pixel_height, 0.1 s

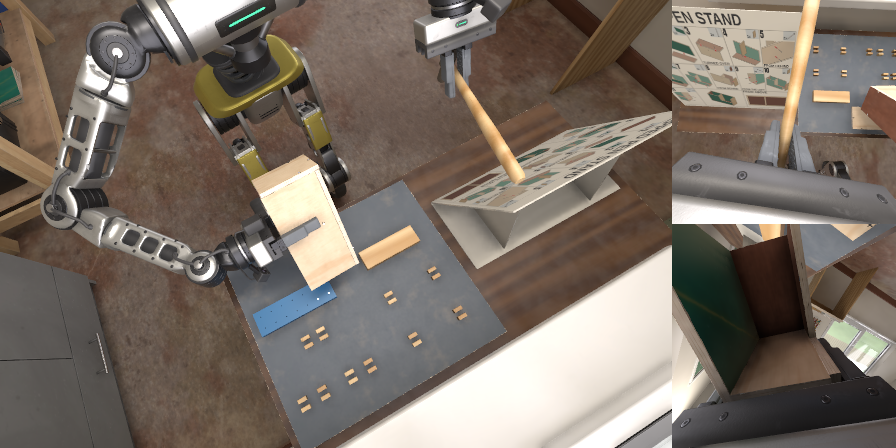R -97 619 247, 86 4 51, -41 65 64, 87. L 179 488 426, 22 88 -41, -94 9 -32, 13. Base. Camera 806, -6 94 34, 100 6 0

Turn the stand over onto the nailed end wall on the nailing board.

R303212185472500485460 L455086318500500500487 B500500500
